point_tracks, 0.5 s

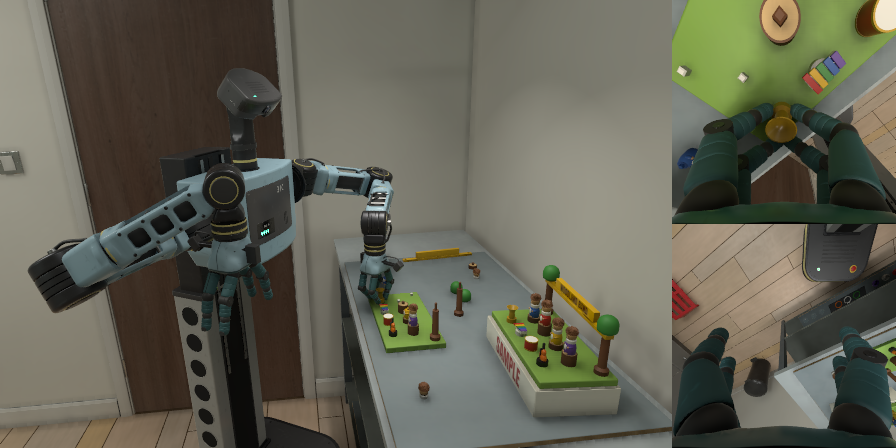R -172 148 819, 4 95 31, 42 -30 86, 112, tips 19 -66 131, 19 66 131, -19 66 131, -19 -66 131. L 114 206 1321, 4 95 31, -68 25 -69, 16, tips 19 14 130, 19 -18 131, -19 -6 128, -19 6 128. Base. Camera 652, -5 -95 -30
0: (230.5, 242.8, 0.783)
1: (214.1, 324.2, 0.763)
2: (259.0, 290.7, 0.876)
3: (0.019, -0.066, 0.131)
4: (0.019, 0.066, 0.131)
5: (-0.019, 0.066, 0.131)
6: (-0.019, -0.066, 0.131)
10: (374.1, 256.1, 1.285)
11: (371.0, 297.4, 1.309)
12: (378.8, 292.9, 1.334)
13: (0.019, 0.014, 0.130)
14: (0.019, -0.018, 0.131)
15: (-0.019, -0.006, 0.128)
16: (-0.019, 0.006, 0.128)
base: (0.000, 0.000, 0.000)

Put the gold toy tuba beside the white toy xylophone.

0: (230.5, 242.8, 0.783)
1: (214.1, 324.2, 0.763)
2: (259.1, 290.7, 0.876)
10: (374.8, 256.9, 1.287)
11: (372.8, 297.0, 1.318)
12: (378.2, 294.7, 1.330)
13: (0.019, 0.008, 0.128)
14: (0.019, -0.006, 0.127)
15: (-0.019, -0.005, 0.127)
16: (-0.019, 0.005, 0.127)
